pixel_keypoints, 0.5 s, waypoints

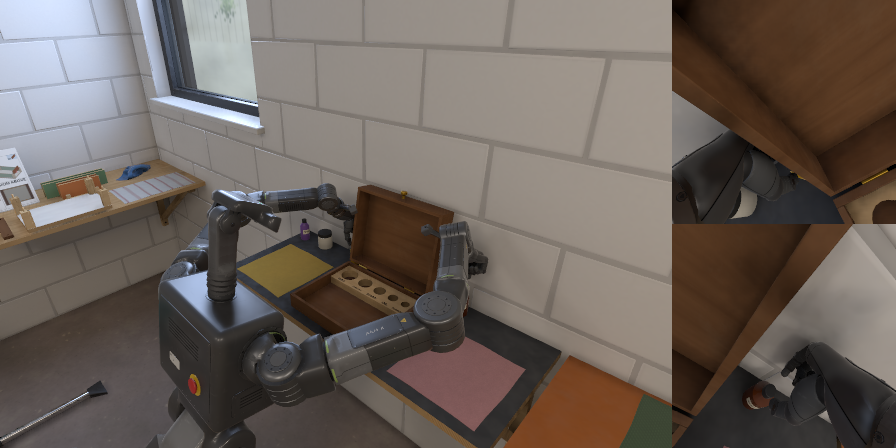R 381 163 1266, 4 89 46, 72 -34 61, 22, tips 15 21 124, 15 73 125, 6 43 74, -10 40 66, -21 39 60. L 68 56 1552, 6 91 42, -71 33 -61, 19, tips 15 -23 124, 16 -71 125, 6 -44 74, -10 -40 66, -21 -39 60. Base. Camera 861, -3 -89 -46

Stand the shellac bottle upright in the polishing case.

R630528501621586498631576502t500500500i500500500m500500500r500500500l500500500 L516483505514531505521525505t500500500i500500500m500500499r500500500l500500500
